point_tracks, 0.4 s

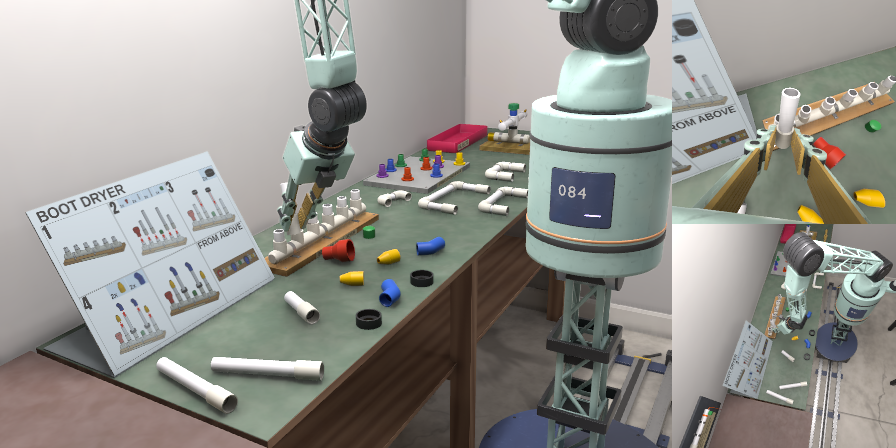R -94 -12 1545, -29 64 72, 87 -13 47, 30. Base. Camera 650, -6 -94 -34
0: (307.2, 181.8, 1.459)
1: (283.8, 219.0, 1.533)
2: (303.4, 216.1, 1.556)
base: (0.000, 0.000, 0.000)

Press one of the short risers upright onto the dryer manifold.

0: (318.0, 178.9, 1.511)
1: (293.3, 204.1, 1.600)
2: (300.3, 202.4, 1.612)
